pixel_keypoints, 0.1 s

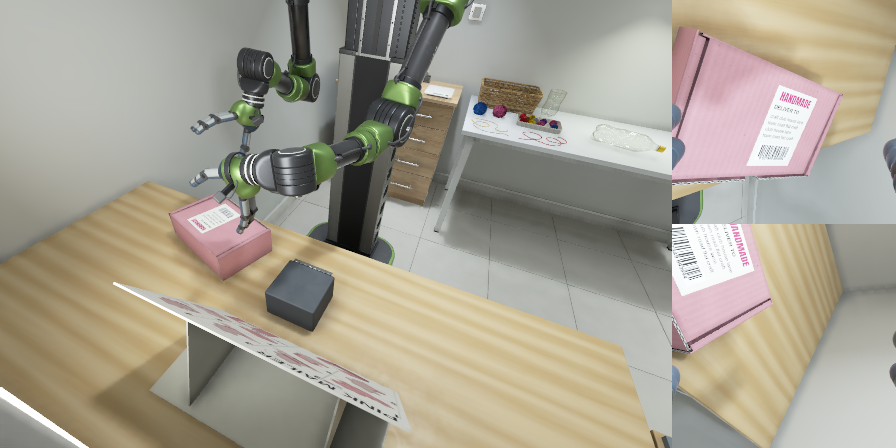R -317 -210 831, -62 78 -10, -43 -45 -78, 126, tips 0 -75 145, 12 73 147, -12 74 147. L -258 -44 683, -60 44 66, -70 -69 -18, 125, tips 0 72 146, 12 -70 147, -12 -70 147. Base. Camera 619, 7 -76 -64

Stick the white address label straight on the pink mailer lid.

R412335500t500500501i500500500m500500500 L408427470358436472412508475t500503499i500496499m500495499 B500500500
